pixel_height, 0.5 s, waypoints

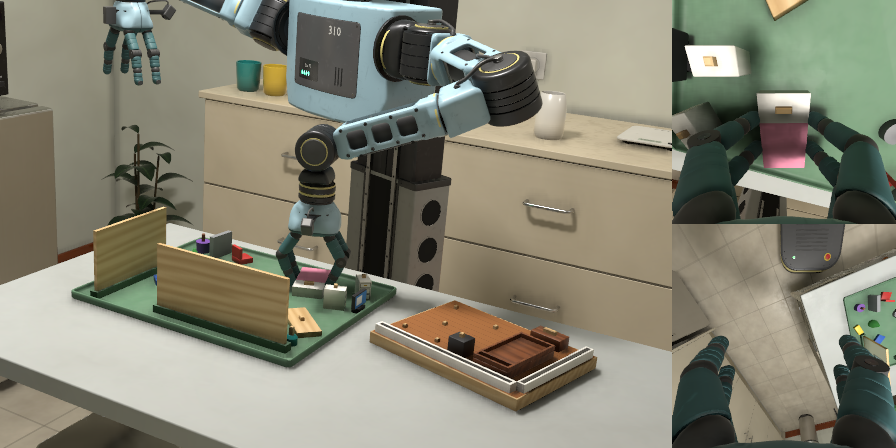R -374 283 1750, 0 100 0, 63 0 -78, 112, tips 19 -66 131, 19 66 131, -19 66 131, -19 -66 131. L -5 551 1422, 0 100 0, -99 0 16, 46, tips 19 31 131, 19 -31 131, -19 -31 131, -19 31 131. Base. Camera 577, 2 31 95, 100 -6 0

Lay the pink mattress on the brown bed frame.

R130071294 L311269037500500500484t500485496i500522494m500521494r500478494 B500500500
